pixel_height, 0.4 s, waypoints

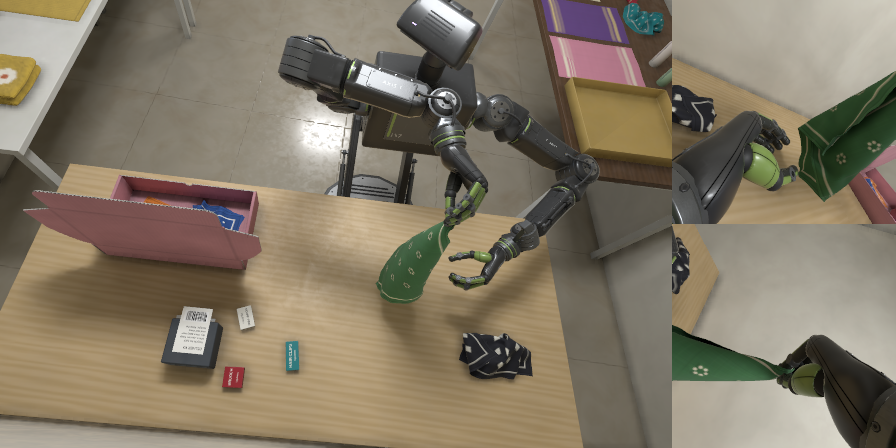R 280 618 307, -39 41 -83, 85 -19 -49, 0, tips 13 48 124, 23 53 126, 3 45 125, -13 47 122, -28 49 109. L 412 918 315, -97 24 9, 9 -1 100, 33, tips 15 -23 124, 21 -70 125, 4 -71 125, -12 -71 122, -28 -73 109. Base. Camera 1082, 9 90 42, 100 -10 0

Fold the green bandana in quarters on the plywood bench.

R448220464t506530484i496477490m502493496r500501500 L453267164500500500501t501500500i500500500m500500500r500500500l500500500 B500500500
